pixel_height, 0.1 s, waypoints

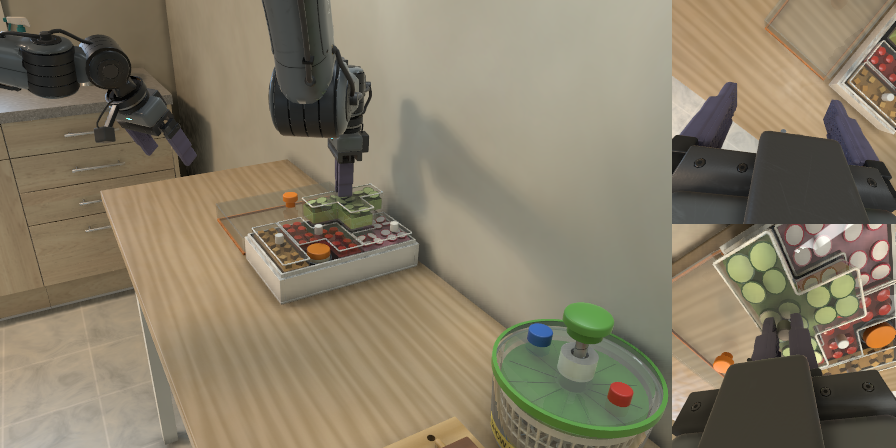R 17 443 1052, -1 100 -1, 21 -1 -98, 15. L -315 350 1008, 27 87 42, 84 0 -54, 94. Base. Camera 575, 0 45 90, 100 0 0

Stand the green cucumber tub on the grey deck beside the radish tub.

R343189128500500500485 L168150225 B500500500
